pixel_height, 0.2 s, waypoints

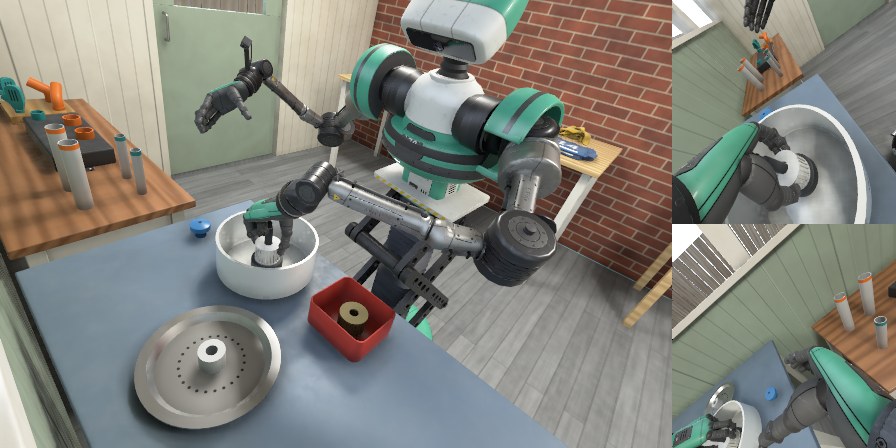R -231 316 873, 27 38 -88, -95 23 -20, 96, tips 15 -12 123, 21 106 124, 4 106 125, -13 107 122, -28 104 102. L -66 469 597, 0 100 0, 83 0 -56, 47, tips 15 -15 124, 23 -75 125, 6 -77 125, -10 -43 56, -22 -42 51. Camera 533, 9 55 83, 99 -16 0

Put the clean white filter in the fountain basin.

R223118216 L268242064500500500504t500502500i500498500m500498500r500500500l501501501
